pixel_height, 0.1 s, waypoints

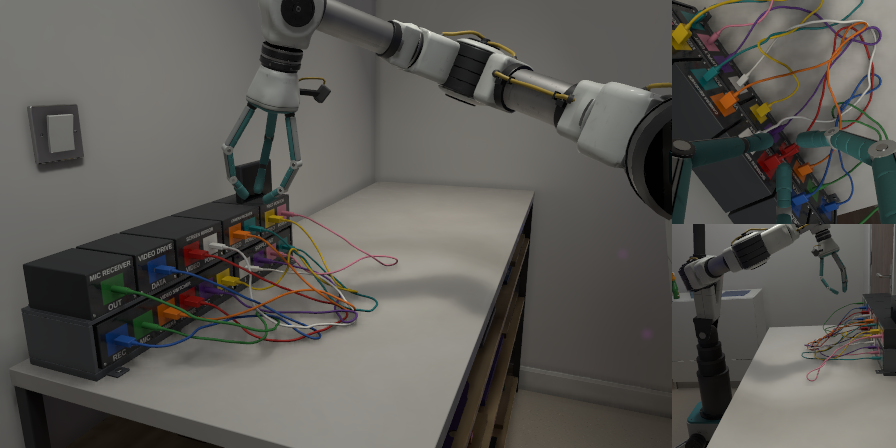R -130 169 864, -24 95 21, -1 21 -98, 27, tips 0 -19 199, 18 10 199, -17 10 199. Base. Camera 393, 0 25 97, 100 1 0

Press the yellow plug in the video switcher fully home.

R250197212507484498505t500497501i502501501m498501501 B500500500
